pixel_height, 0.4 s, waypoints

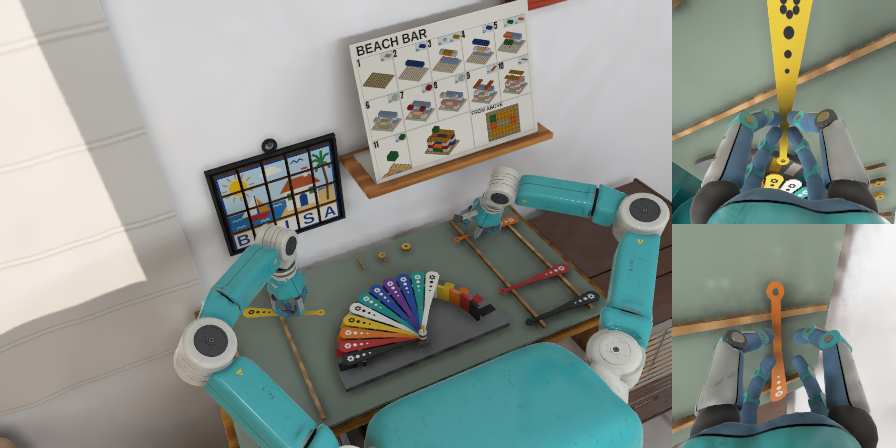R 264 1013 1140, -15 90 40, 42 -31 85, 32, tips 0 -23 124, 23 0 123, 0 23 123, -23 0 123. L -208 990 875, 0 100 0, -66 0 75, 13, tips 0 14 122, 12 0 122, 0 -12 122, -13 0 122. Base. Camera 1061, -7 64 76, 99 11 0

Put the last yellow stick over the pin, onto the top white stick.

R476225048500500500501t500501500i500500499m500500500r500500500 L331303082500567499487t500494497i490500495m500511495r511500494 B500500500
